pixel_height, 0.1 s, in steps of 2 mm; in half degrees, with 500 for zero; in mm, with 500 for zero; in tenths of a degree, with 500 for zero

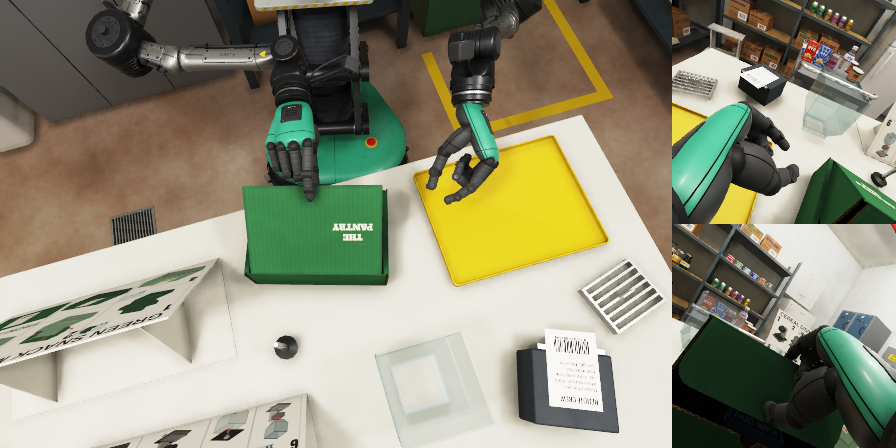R -87 620 286, 11 69 -72, -1 -72 -69, 34, tips 15 14 124, 15 81 125, 6 43 74, -10 40 66, -21 39 59. L 124 613 269, -60 54 -59, -70 0 71, 9, tips 15 -30 125, 15 -65 125, 7 -43 74, -10 -40 66, -22 -40 58. Base. Camera 1635, -7 94 33, 100 8 0

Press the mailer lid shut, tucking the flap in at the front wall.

R313188499492500500483t501512499i501488499m500500498r500500498l500500498 L441189511500500500499t500500500i499500500m500500500r500500500l500500500 B500500500
